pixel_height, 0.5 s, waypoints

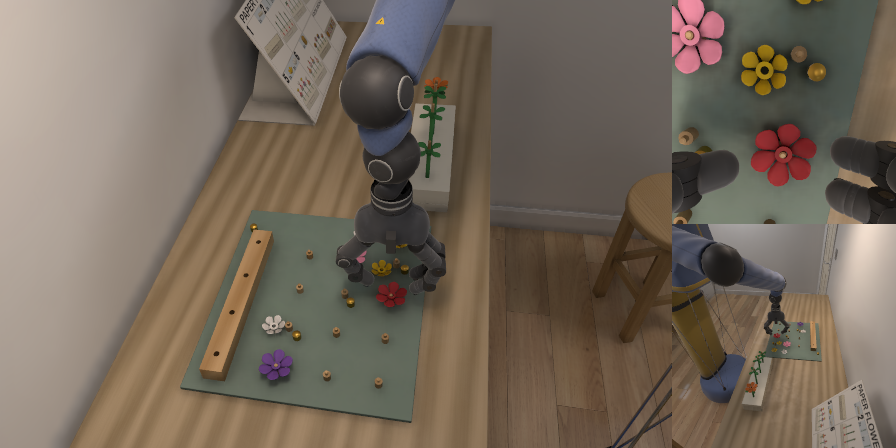R 47 758 614, 1 100 0, 100 -1 -9, 57, tips 0 -40 166, 15 39 167, -15 39 167. Base. Camera 817, -4 71 70, 100 6 0

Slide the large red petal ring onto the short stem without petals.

R390284049500500500501t500500500i500500500m500500499 B500500500
